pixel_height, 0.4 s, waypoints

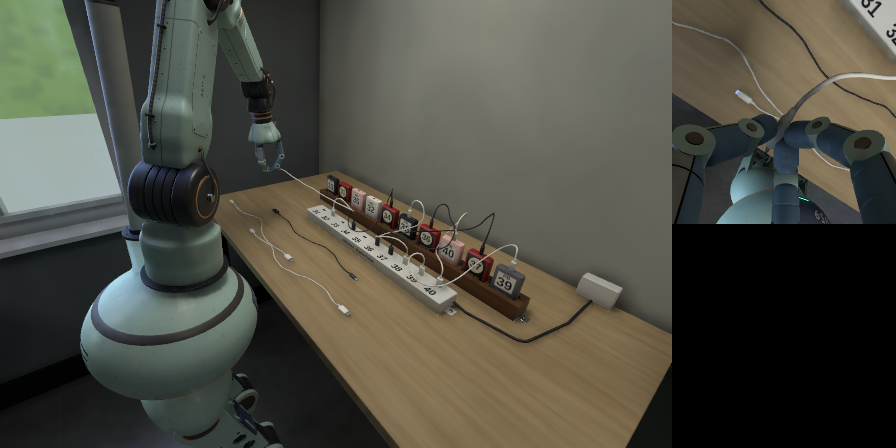R -202 342 986, 7 100 4, 73 -2 -69, 4, tips 0 -14 146, 6 6 144, -6 5 144. Base. Camera 556, 2 48 88, 100 -3 0

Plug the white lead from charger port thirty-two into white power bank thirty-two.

R264170207500505501496t500511495i490492493m511492493
